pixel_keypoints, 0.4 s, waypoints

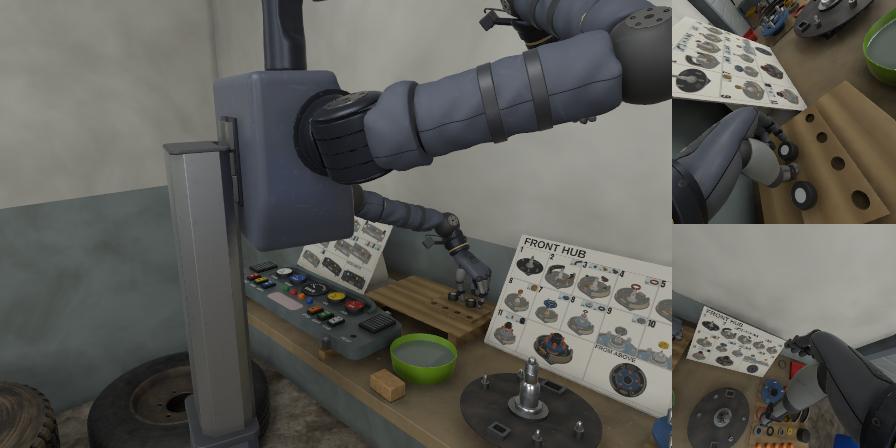R 388 -189 842, 3 96 27, 91 -13 39, 96, tips 15 -12 123, 21 106 124, 4 106 125, -13 107 122, -28 104 102. L 375 213 1317, 3 96 27, -63 -19 75, 23, tips 15 -20 125, 15 -73 126, 7 -43 75, -10 -40 66, -22 -39 59. Base. Camera 1492, -3 -96 -27

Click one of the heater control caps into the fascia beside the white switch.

R723233500 L635552500629610497638616503t500493500i500508499m500500500r500499499l501500499 B500500500
